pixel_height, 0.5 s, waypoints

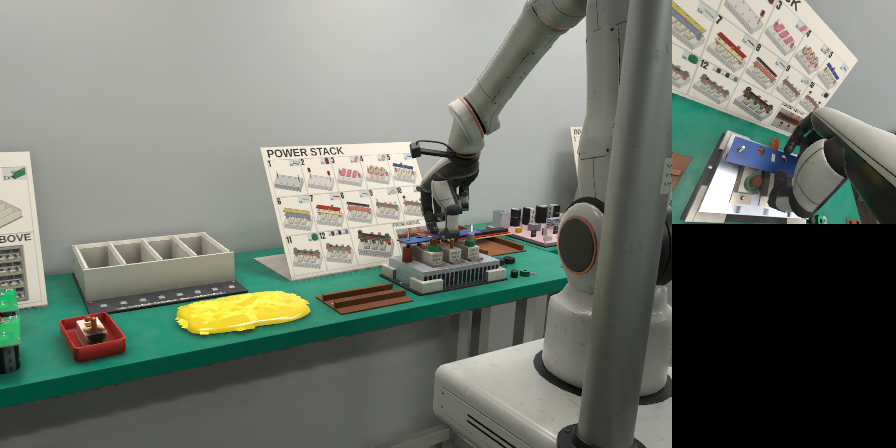R 231 313 1245, 9 100 -3, -21 5 98, 19, tips 24 38 155, 24 94 157, 9 63 95, -14 60 84, -31 57 77. Base. Camera 398, 0 22 97, 100 -2 0

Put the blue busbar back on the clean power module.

R440243072500500500485t500504499i501496498m500500500r500500500l500500500 B500500500
